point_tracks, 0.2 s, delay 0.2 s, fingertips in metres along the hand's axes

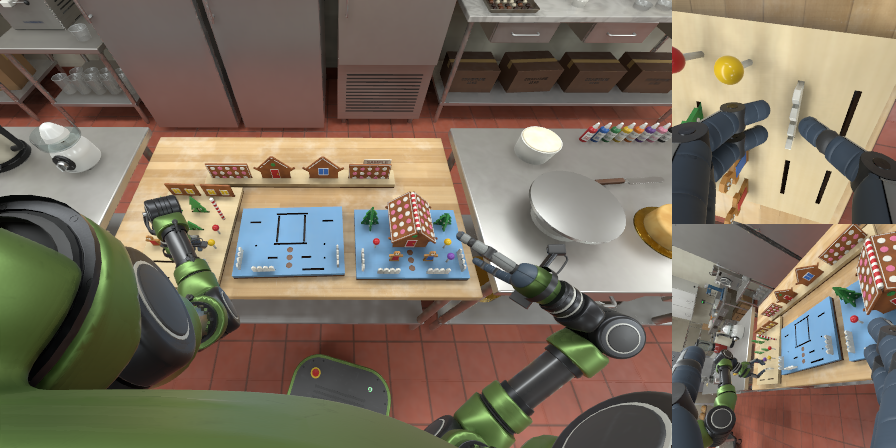R 285 52 582, -57 -45 69, 60 35 72, 126, tips 0 -75 146, 12 74 147, -12 74 147. L -472 102 942, -5 31 95, -2 95 -32, 23, tips 0 21 145, 12 -20 146, -12 -20 147. Base. Camera 1795, 0 -51 -86
0: (534.6, 283.1, 0.499)
1: (463.6, 237.1, 0.529)
2: (481.1, 257.7, 0.634)
3 thumb: (0.000, -0.075, 0.146)
4 index: (0.012, 0.074, 0.147)
5 middle: (-0.012, 0.074, 0.147)
10: (176.4, 244.7, 0.829)
11: (192.7, 259.8, 0.936)
12: (195.0, 247.1, 0.949)
13 thumb: (0.000, 0.021, 0.145)
14 index: (0.012, -0.020, 0.146)
15 middle: (-0.012, -0.020, 0.147)
base: (0.000, 0.000, 0.000)

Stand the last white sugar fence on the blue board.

0: (534.4, 283.0, 0.499)
1: (463.4, 237.1, 0.529)
2: (481.0, 257.7, 0.634)
10: (170.8, 242.1, 0.848)
11: (187.6, 261.5, 0.946)
12: (191.0, 249.5, 0.965)
15 middle: (-0.012, -0.020, 0.146)
